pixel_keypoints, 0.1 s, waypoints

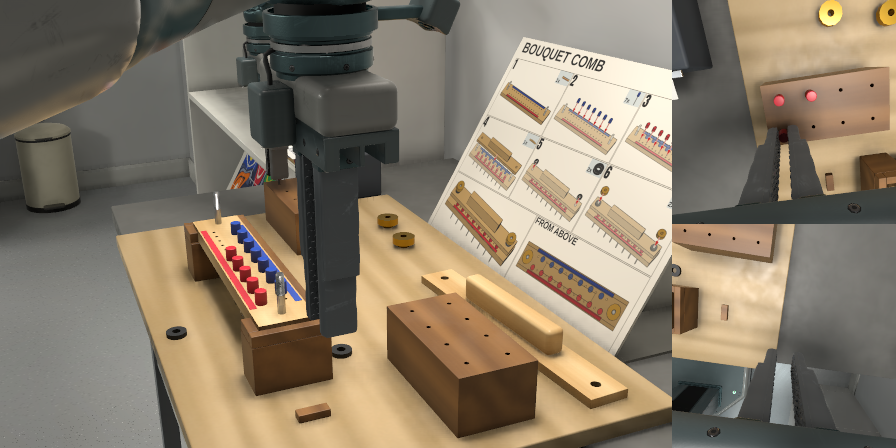R -4 58 580, 3 94 35, 35 32 -88, 18. L -83 -79 1190, 3 94 35, 35 32 -88, 11. Camera 441, -3 -94 -35

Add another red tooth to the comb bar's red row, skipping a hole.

R488371500485607500504641500 L430211468438346473434342465
